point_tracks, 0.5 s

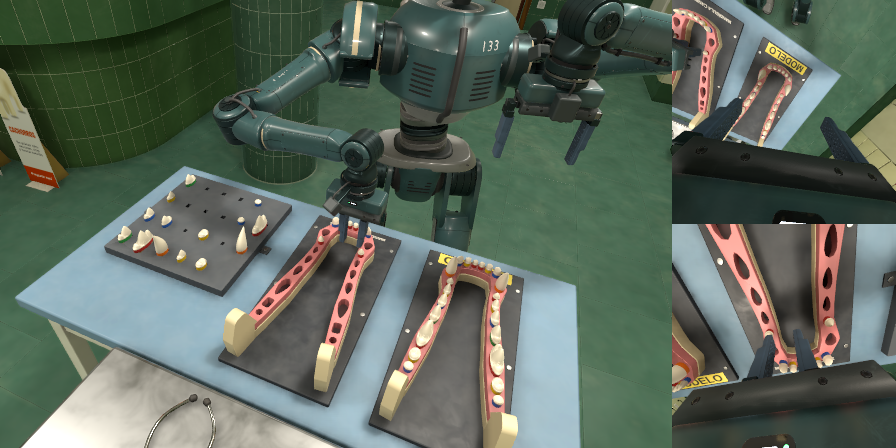R 33 29 910, -7 76 64, -93 -29 25, 27. L 328 -118 727, -7 76 64, 99 10 -2, 110. Base. Camera 677, 6 -76 -64
0: (356.6, 189.7, 0.833)
1: (361.6, 240.3, 0.904)
2: (340.4, 233.6, 0.915)
10: (562.7, 81.0, 0.650)
11: (573.4, 155.4, 0.726)
12: (494.3, 147.6, 0.728)
base: (0.000, 0.000, 0.000)

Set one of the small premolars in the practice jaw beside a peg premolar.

0: (298.0, 169.6, 0.861)
1: (307.2, 220.1, 0.932)
2: (287.4, 213.8, 0.944)
10: (562.6, 81.0, 0.650)
11: (573.3, 155.4, 0.726)
12: (494.2, 147.6, 0.729)
